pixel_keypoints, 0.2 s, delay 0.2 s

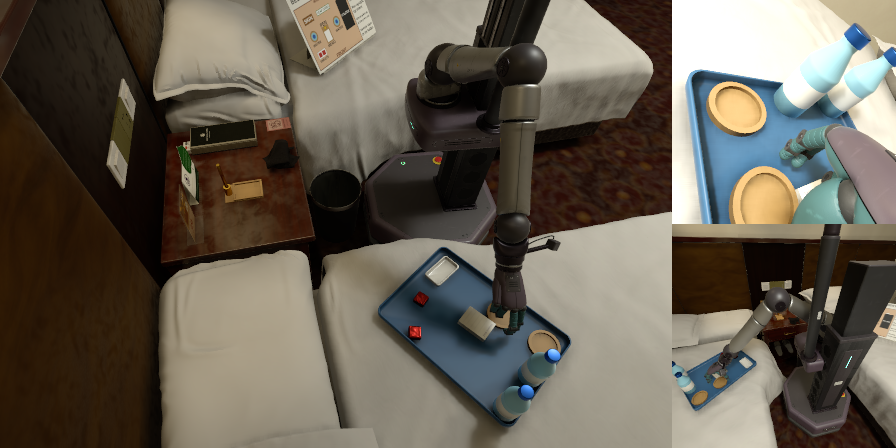R 430 222 1052, 2 61 79, 3 79 -61, 84, tips 15 -3 125, 24 96 126, 6 97 125, -10 41 66, -21 39 59. Base. Camera 1546, -1 -59 -80

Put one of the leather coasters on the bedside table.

R680597510660606507670657512t500500499i500501500m500499500r500500501l500500501
